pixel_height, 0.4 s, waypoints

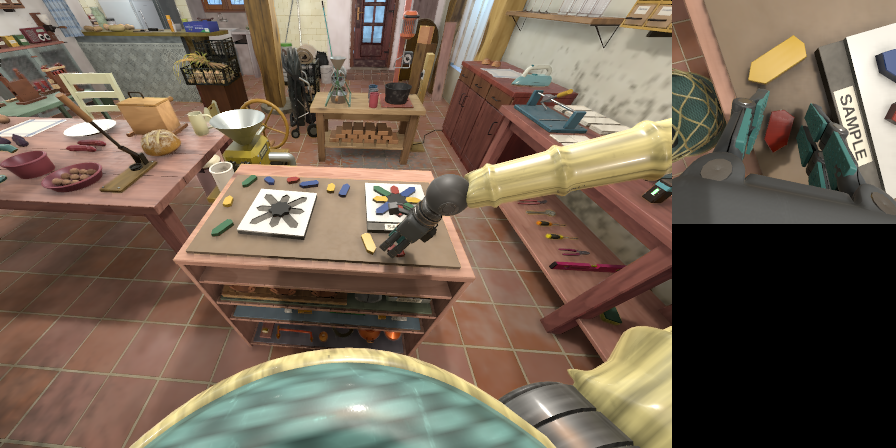R 169 507 424, -28 93 21, 60 0 80, 46. Head -9 45. Camera 553, 0 71 70, 100 0 0

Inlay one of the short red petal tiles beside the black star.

R393242047500500500454
